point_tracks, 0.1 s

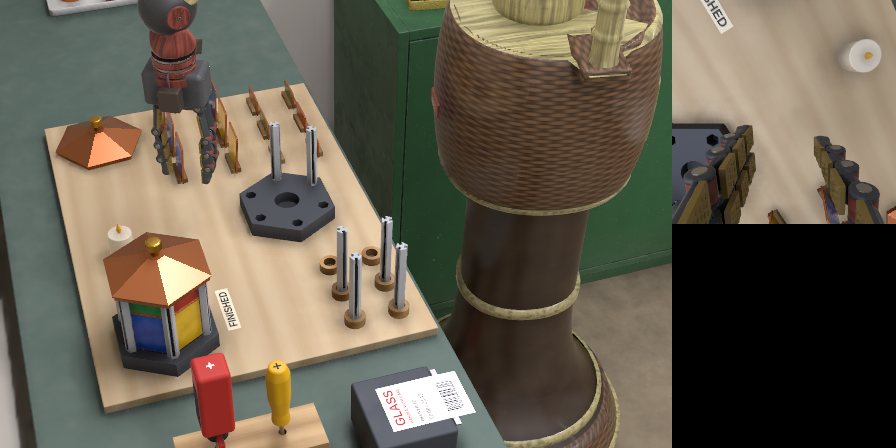R -231 -94 1735, 1 76 65, -99 -10 13, 54. Base. Camera 2111, 0 -76 -65
0: (178.2, 98.3, 1.657)
1: (209.2, 164.5, 1.730)
2: (163.4, 160.2, 1.740)
base: (0.000, 0.000, 0.000)

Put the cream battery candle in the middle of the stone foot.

0: (149.0, 115.6, 1.650)
1: (180.4, 181.9, 1.723)
2: (134.3, 177.3, 1.732)
